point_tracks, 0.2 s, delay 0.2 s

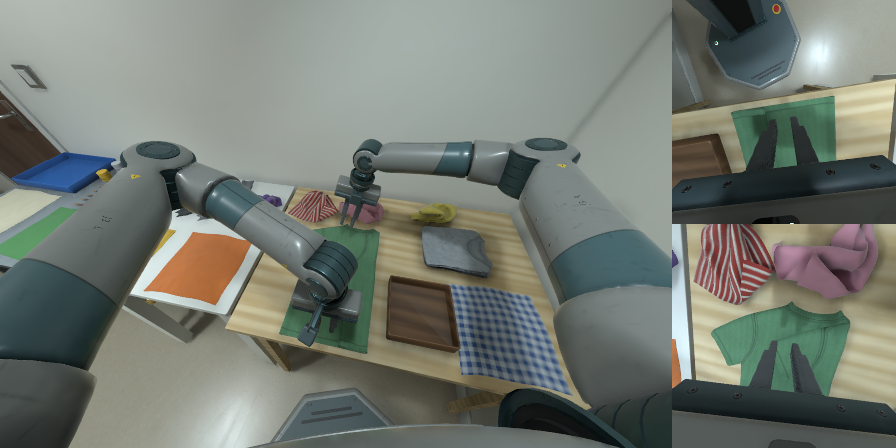R 40 -8 773, -18 64 74, 96 27 0, 24. L -26 244 543, -6 67 74, -98 -19 9, 24. Base. Camera 660, 0 -68 -73
0: (355.0, 195.0, 0.684)
1: (340.4, 218.9, 0.774)
2: (352.6, 222.3, 0.773)
10: (325.8, 303.8, 0.454)
11: (315.3, 321.6, 0.545)
12: (333.0, 325.8, 0.541)
base: (0.000, 0.000, 0.000)

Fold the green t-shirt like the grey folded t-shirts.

0: (322.2, 195.1, 0.685)
1: (315.5, 220.3, 0.776)
2: (327.8, 222.7, 0.772)
10: (295.1, 298.1, 0.466)
11: (292.2, 317.5, 0.556)
12: (309.2, 321.3, 0.550)
